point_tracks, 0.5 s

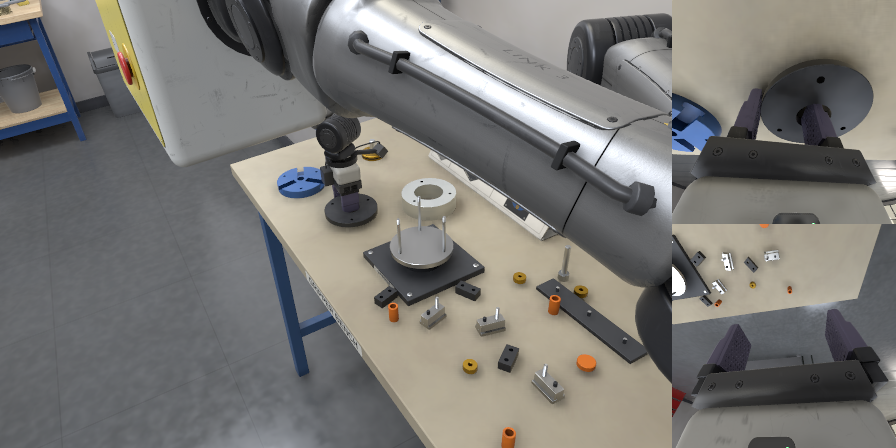R 269 -4 578, 11 81 57, 46 47 -75, 94. L 23 -56 1250, 10 81 58, 31 53 -79, 51. Base. Camera 698, -11 -81 -58
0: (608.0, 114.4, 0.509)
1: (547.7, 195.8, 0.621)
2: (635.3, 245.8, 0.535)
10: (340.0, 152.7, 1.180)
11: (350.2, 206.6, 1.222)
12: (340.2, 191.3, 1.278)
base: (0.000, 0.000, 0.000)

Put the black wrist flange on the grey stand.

0: (607.8, 114.2, 0.509)
1: (547.6, 195.5, 0.621)
2: (635.1, 245.5, 0.535)
10: (349.9, 123.1, 1.102)
11: (357.2, 181.2, 1.147)
12: (353.0, 167.2, 1.196)
